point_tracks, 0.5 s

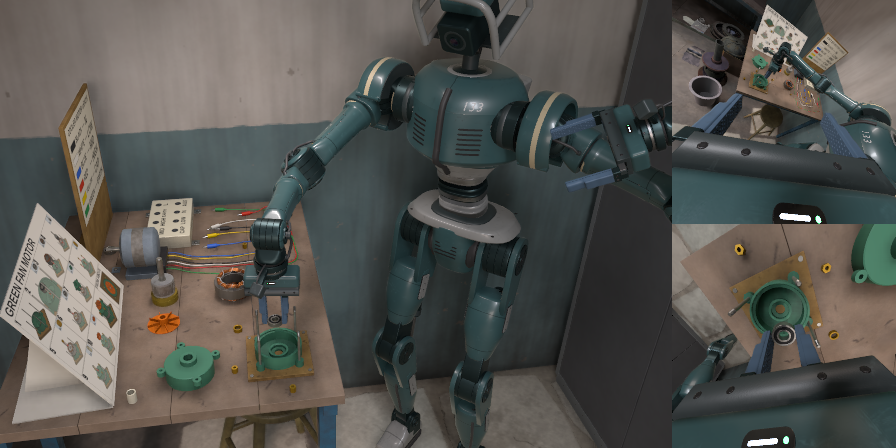R -130 197 1376, 1 85 52, -100 0 1, 31. L 395 -113 1112, -89 28 36, -2 -81 58, 110. Base. Camera 973, 0 -86 -51
0: (270.6, 269.9, 1.313)
1: (285.8, 315.9, 1.375)
2: (261.9, 315.8, 1.376)
10: (638.7, 134.1, 1.068)
11: (556.5, 129.6, 1.149)
12: (573.5, 186.6, 1.074)
base: (0.000, 0.000, 0.000)

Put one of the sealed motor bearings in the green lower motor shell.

0: (272.9, 297.2, 1.330)
1: (285.0, 341.7, 1.392)
2: (265.9, 341.9, 1.391)
10: (638.6, 134.1, 1.068)
11: (556.4, 129.5, 1.150)
12: (573.3, 186.6, 1.074)
